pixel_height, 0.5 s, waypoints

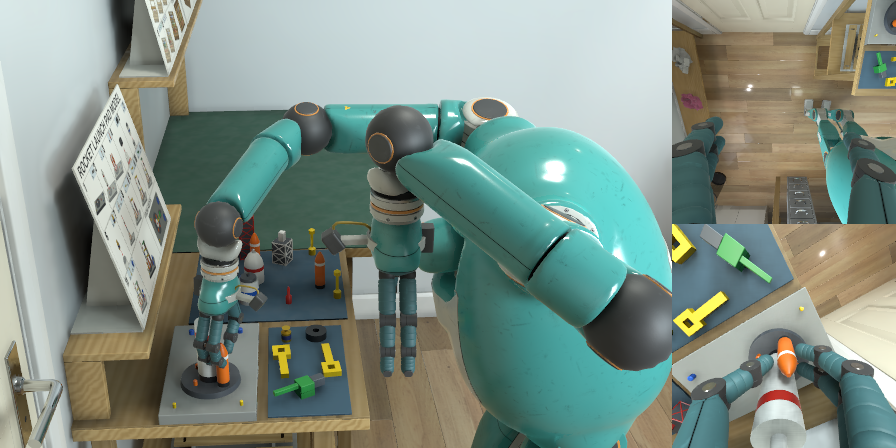R -191 849 1237, -3 100 -3, -39 -4 -92, 23, tips 0 -20 144, 12 20 146, -12 21 146. L 66 573 887, 0 100 0, -1 0 100, 126, tips 0 75 145, 12 -74 147, -12 -74 147. Base. Camera 941, 0 44 90, 100 0 0

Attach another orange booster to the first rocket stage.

R220322148500500500514t500493500i500507500m500506500 B500500500
